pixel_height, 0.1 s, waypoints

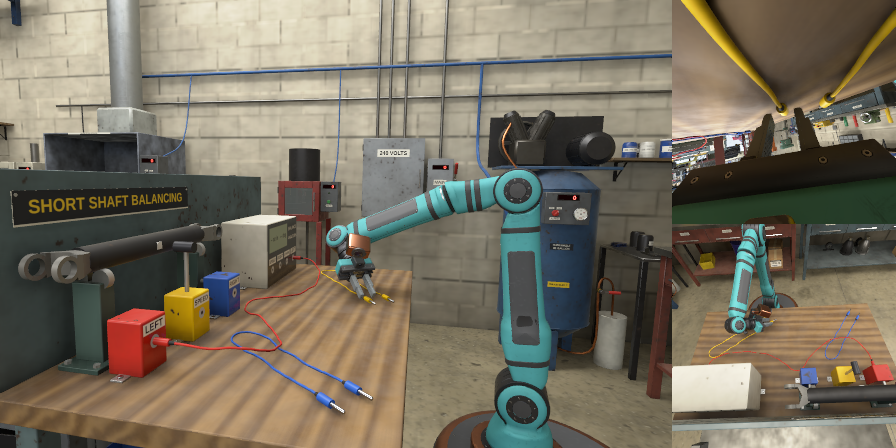R 95 327 1129, 32 57 -75, 92 0 40, 29. Base. Camera 351, 0 11 99, 100 -2 0

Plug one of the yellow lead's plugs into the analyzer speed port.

R365294017500501500500 B500500500
